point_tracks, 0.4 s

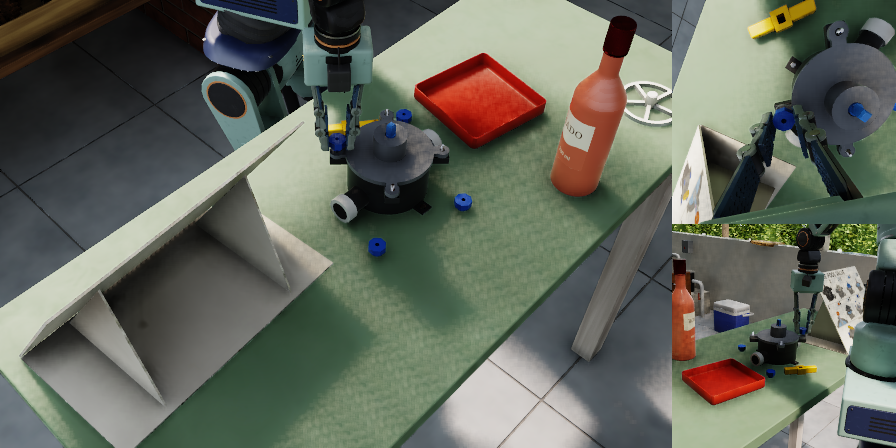R 2 -136 1264, 0 65 76, 100 -4 3, 25. Camera 992, 0 -64 -77
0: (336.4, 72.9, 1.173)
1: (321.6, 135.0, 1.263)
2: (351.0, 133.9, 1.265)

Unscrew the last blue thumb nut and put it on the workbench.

0: (337.1, 71.7, 1.171)
1: (325.2, 134.0, 1.261)
2: (349.9, 132.3, 1.263)
